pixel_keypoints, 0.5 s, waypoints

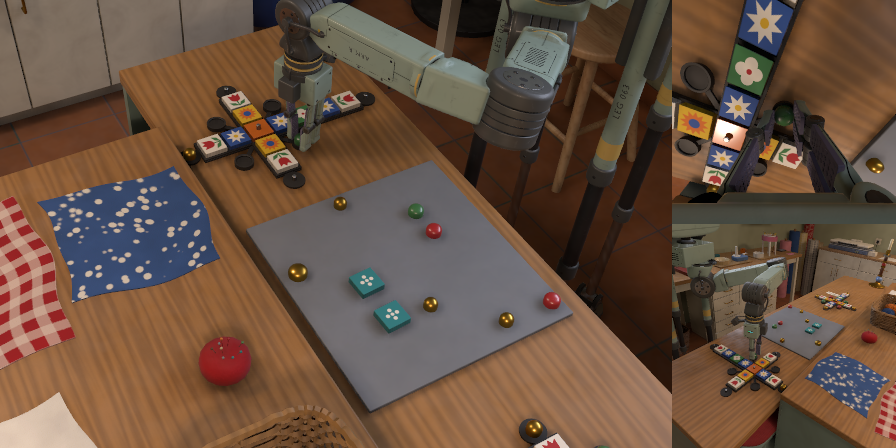R -60 -159 1559, -5 69 73, 81 45 -37, 24. Camera 1054, 5 -69 -73

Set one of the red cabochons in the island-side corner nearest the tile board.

R466281500452353502479374498
